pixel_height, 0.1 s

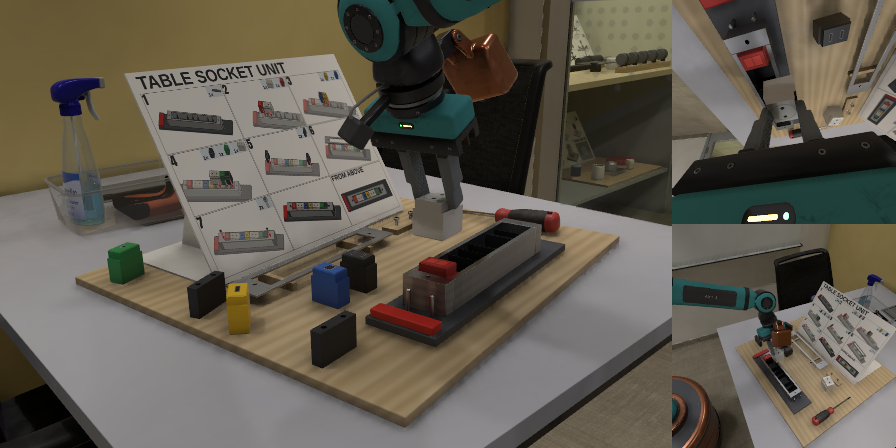R 112 196 721, 26 92 31, -77 0 64, 34. Camera 335, -1 30 95, 100 3 0

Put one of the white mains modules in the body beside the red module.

R453209125499499500490
